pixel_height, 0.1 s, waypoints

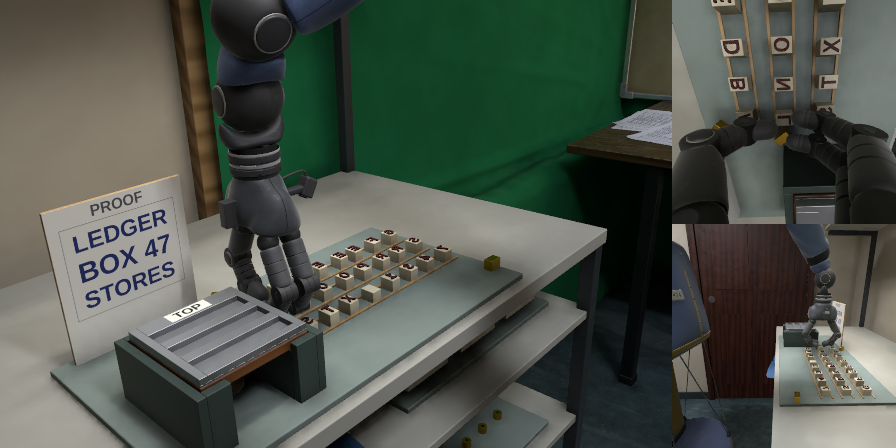R -104 387 709, 0 100 0, 63 0 -78, 12, tips 0 -19 159, 15 18 161, -15 14 159. Base. Camera 421, -2 37 93, 100 5 0

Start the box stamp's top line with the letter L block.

R268296049500500500488t500502499i500497499m500500500 B500500500
